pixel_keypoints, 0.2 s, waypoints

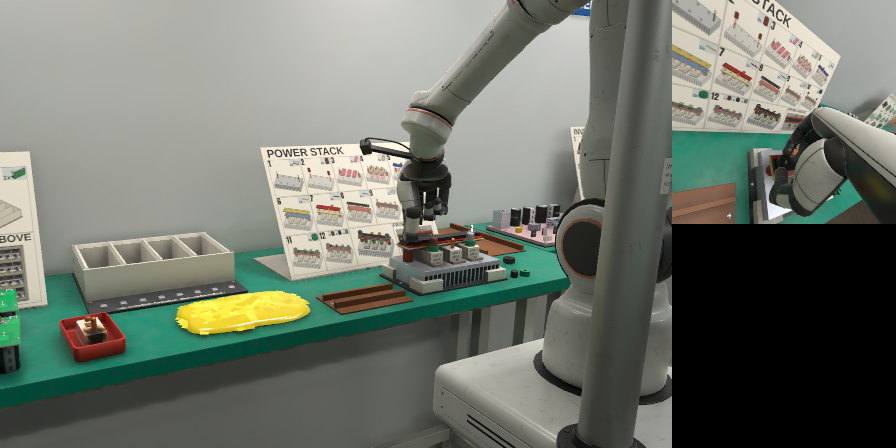R 153 32 1243, -1 97 24, 9 -23 97, 11, tips 24 43 155, 25 89 158, 9 62 105, -14 57 94, -30 56 84. Base. Camera 398, 2 -97 -22

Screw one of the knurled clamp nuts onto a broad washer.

R574436500572523504572519495t501504498i502492497m500500497r500500497l500500498 B500500500
